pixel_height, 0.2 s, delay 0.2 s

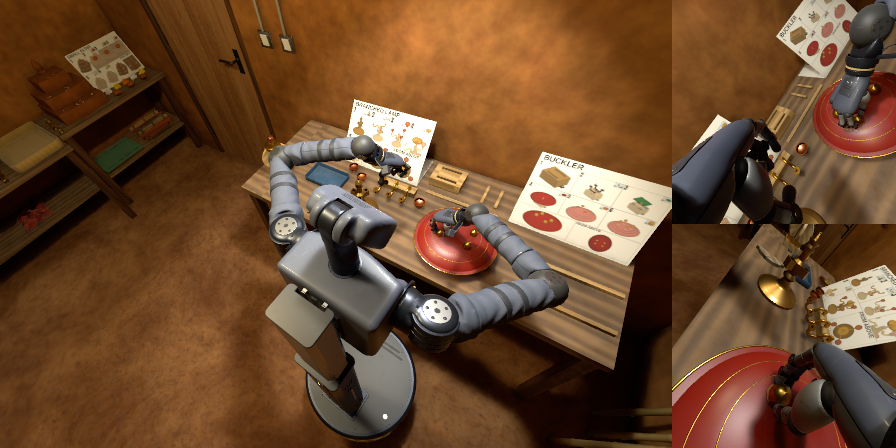R 277 1070 716, 0 100 -1, -64 0 77, 21, tips 10 29 124, 24 63 125, 7 66 125, -10 40 58, -21 39 53. L 103 852 804, 0 100 0, -90 0 -44, 29, tips 16 -17 107, 17 -77 108, 6 -44 74, -10 -40 66, -21 -39 60. Base. Camera 1165, -10 80 59, 99 12 0

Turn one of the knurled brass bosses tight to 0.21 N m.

R439231096500529500484t513529489i497486495m498485493r499501499l500502499 L393180312t500501500i500500500m500500500r500500500l500500500 B500500500
